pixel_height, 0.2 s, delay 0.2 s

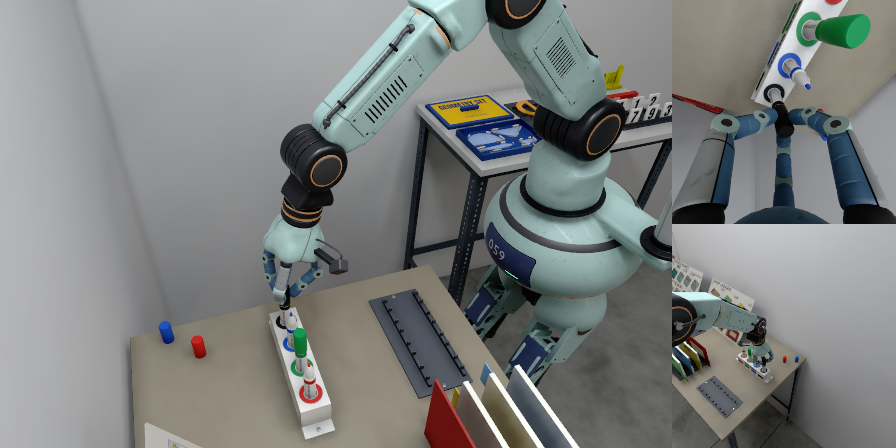R -86 633 601, -22 97 -8, -92 -24 -31, 15, tips 0 -17 146, 13 7 145, -13 7 146. Base. Camera 759, 0 63 77, 100 0 0

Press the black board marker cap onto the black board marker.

R282292120500500500515t500492500i509505500m492505500
